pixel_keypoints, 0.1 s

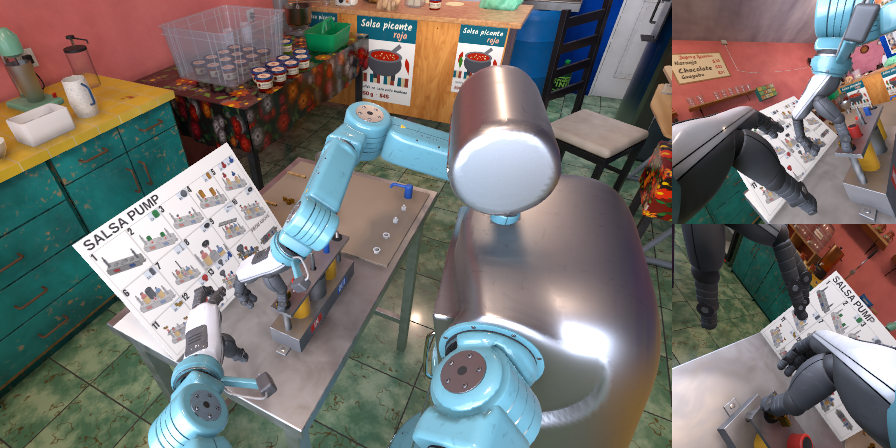R -137 150 761, 4 78 63, -98 -10 18, 45, tips 17 13 125, 21 74 125, 4 73 126. L -179 169 676, 11 19 98, 42 88 -21, 96, tips 15 12 123, 21 -106 124, 4 -106 125. Base. Camera 730, -3 -77 -63

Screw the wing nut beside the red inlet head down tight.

R414542514437614511414603516t500520497i500500500m500500500 L361655501405696501381601501 B500500500
